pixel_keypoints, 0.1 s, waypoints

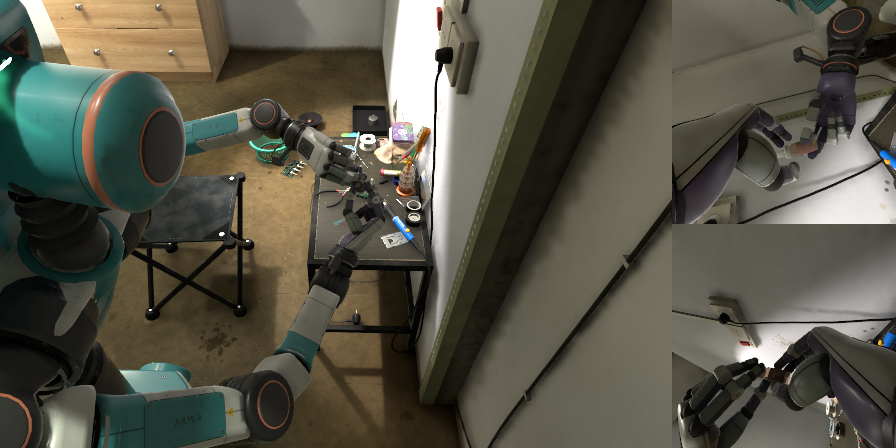R 54 -75 938, -19 -98 11, 97 -17 16, 13, tips 15 33 121, 24 62 122, 7 61 123, -8 29 65, -17 31 57. L 44 -106 919, 92 25 31, -13 -56 82, 32, tips 15 -24 122, 24 -71 123, 7 -71 123, -8 -31 78, -18 -32 70. Camera 1223, 0 -70 -72

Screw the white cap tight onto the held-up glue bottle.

R535528501519447501528446499t501509497i499496499m499493497r500500499l501499501 L478377457516415492525426498t501500500i500499500r500500500l500500500
